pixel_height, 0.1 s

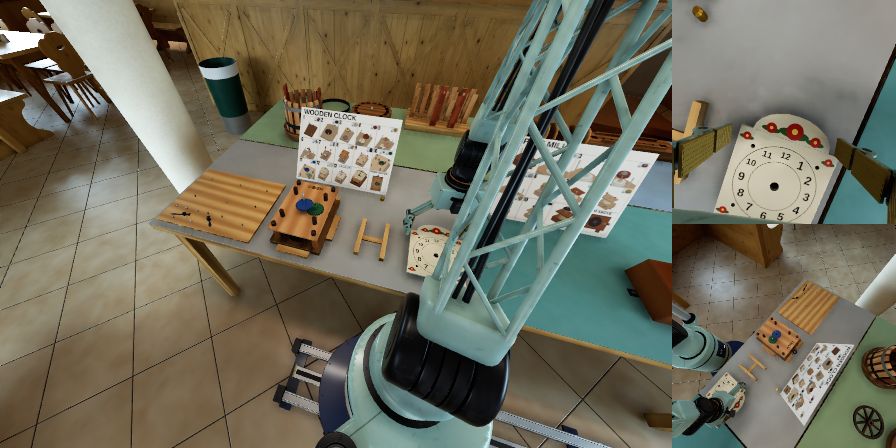R 352 651 494, 0 100 0, 100 0 -8, 176. Base. Head -30 50. Camera 671, 0 77 64, 100 0 0

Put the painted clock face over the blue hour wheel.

R431234009500500499500 B500500500
